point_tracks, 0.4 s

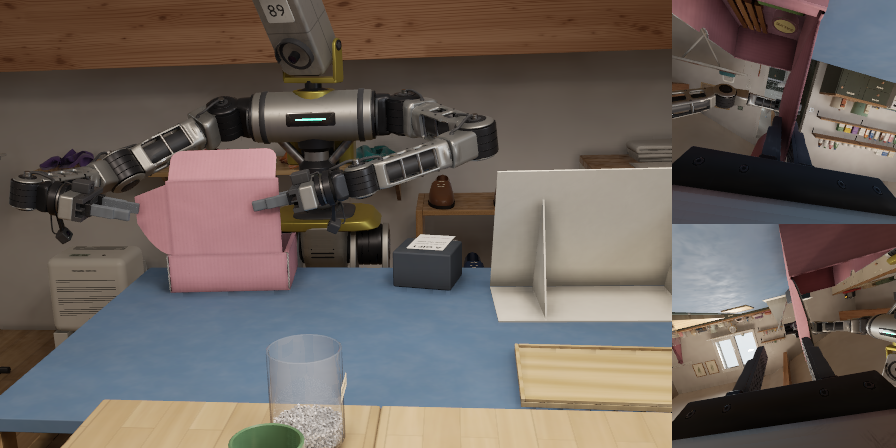R -411 -25 1632, 98 18 -3, 8 -25 96, 49. L -153 -40 1647, -97 22 13, -8 25 -97, 9. Base. Camera 537, -4 -97 -24
0: (68.5, 199.5, 1.636)
1: (121.6, 214.5, 1.599)
2: (132.9, 206.3, 1.665)
10: (316.3, 189.7, 1.631)
11: (257.2, 204.9, 1.633)
12: (259.6, 201.6, 1.661)
base: (0.000, 0.000, 0.000)

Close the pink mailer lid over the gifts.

0: (83.0, 195.7, 1.669)
1: (134.8, 210.7, 1.627)
2: (146.5, 201.8, 1.703)
10: (316.6, 189.9, 1.631)
11: (258.0, 204.9, 1.637)
12: (259.6, 202.6, 1.656)
